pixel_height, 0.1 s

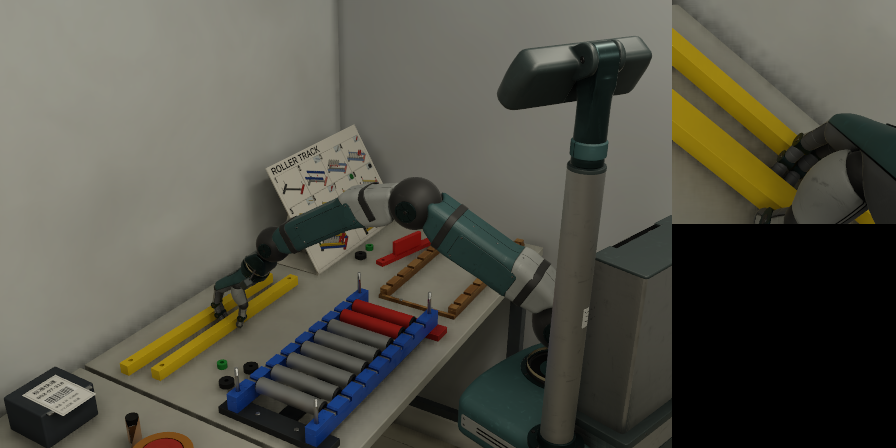R -260 935 1557, -4 100 -6, -83 0 55, 29, tips 16 25 124, 23 68 125, 6 69 125. Base. Camera 955, -1 41 91, 100 2 0

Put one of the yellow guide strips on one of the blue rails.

R231318020500500500493t500504500i500496500m500495500 B500500500
